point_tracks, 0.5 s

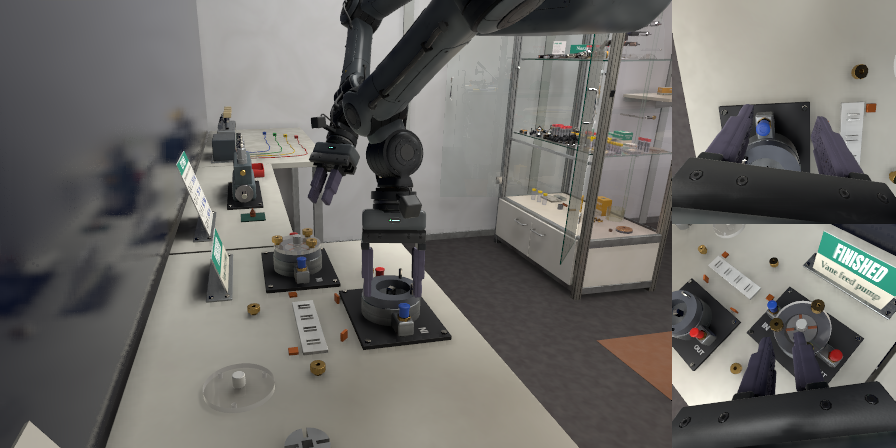R -34 -58 1068, -32 89 -31, -87 -15 47, 23. L 88 100 778, -1 100 7, -100 -1 3, 66. Base. Camera 1299, -1 -95 -33
0: (337.2, 148.3, 1.105)
1: (328.0, 197.1, 1.058)
2: (310.8, 194.5, 1.078)
10: (392.4, 210.3, 0.770)
11: (363.7, 286.7, 0.780)
12: (418.9, 287.4, 0.777)
base: (0.000, 0.000, 0.000)

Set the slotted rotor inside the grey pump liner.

0: (337.3, 148.3, 1.105)
1: (328.0, 197.0, 1.058)
2: (310.8, 194.5, 1.078)
10: (368.3, 259.5, 0.693)
11: (322.7, 340.8, 0.680)
12: (384.0, 352.9, 0.652)
